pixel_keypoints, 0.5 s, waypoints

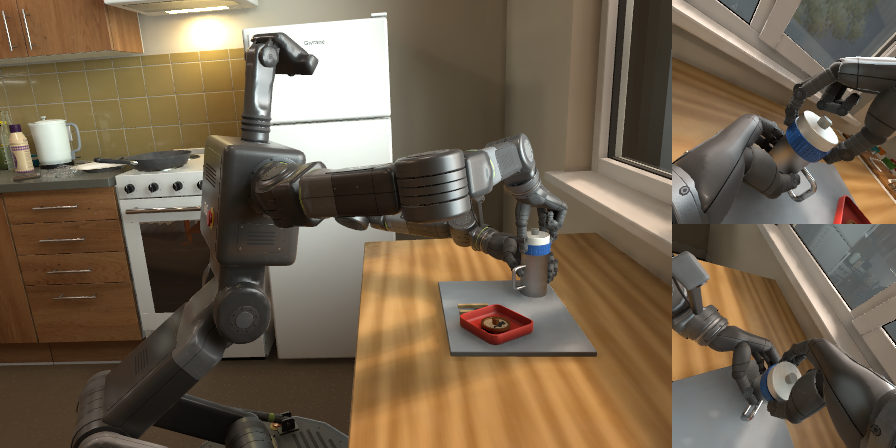R 412 38 1072, 7 96 26, 83 -20 52, 52, tips 15 12 124, 23 79 125, 5 79 125, -10 42 56, -22 42 51. L 418 98 1086, 1 55 -84, -100 7 3, 44, tips 16 -16 124, 22 -74 125, 4 -75 125, -12 -75 121, -28 -70 110. Base. Camera 474, -7 -96 -27

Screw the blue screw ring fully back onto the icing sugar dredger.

R698450503687539507705529500t502533493i498483497m500483495r500500500l500500500 L679521501684571501708569501t503453483i498529490m500516495r501508498l500500500 B500500500
